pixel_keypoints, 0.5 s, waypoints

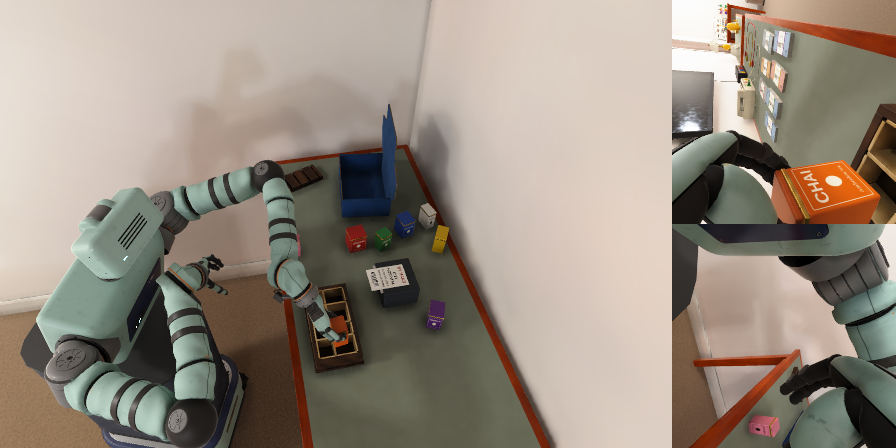R -300 143 1166, 48 43 76, -35 -70 62, 70, tips 13 -1 105, 18 81 106, 3 81 105. L 5 264 1148, 59 38 71, -30 -71 63, 42, tips 13 -10 105, 20 -65 106, 6 -65 106. Base. Camera 1956, 0 -66 -75

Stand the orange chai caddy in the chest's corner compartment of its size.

R351555500388599502381563498t500500500i500500500m500500500 L456644518485652509489676517t501478496i499511498m500511497 B500500500
